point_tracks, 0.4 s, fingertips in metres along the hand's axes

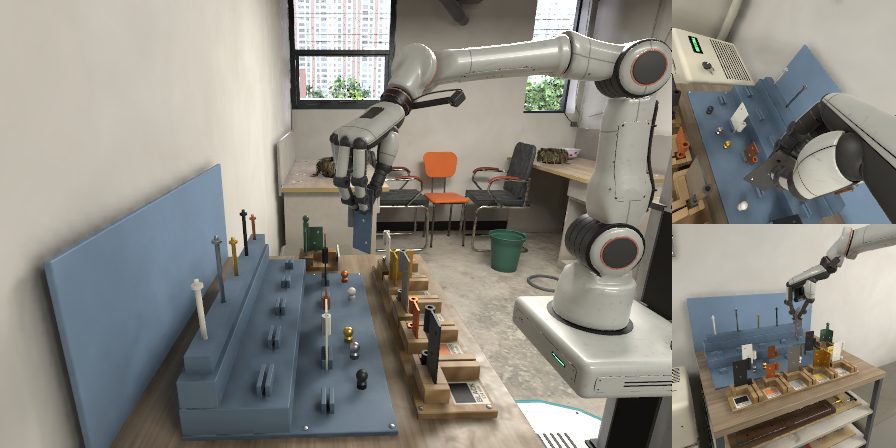R 54 -42 758, -9 96 25, -75 10 -65, 0, tips 21 57 176, 33 76 178, 9 76 177, -14 60 80, -31 59 72. Base. Camera 359, 0 -96 -29
0: (369.9, 137.1, 0.728)
1: (366.8, 200.7, 0.765)
2: (359.4, 201.4, 0.752)
3 thumb: (0.021, 0.057, 0.176)
4 index: (0.033, 0.076, 0.178)
5 middle: (0.009, 0.076, 0.177)
6 ring: (-0.014, 0.060, 0.080)
7 little: (-0.031, 0.059, 0.072)
base: (0.000, 0.000, 0.000)

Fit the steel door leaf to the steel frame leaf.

0: (398.0, 122.0, 0.714)
1: (394.5, 187.6, 0.750)
2: (390.2, 188.7, 0.734)
3 thumb: (0.024, 0.079, 0.168)
4 index: (0.031, 0.066, 0.174)
5 middle: (0.008, 0.067, 0.173)
6 ring: (-0.014, 0.060, 0.079)
7 little: (-0.030, 0.059, 0.073)
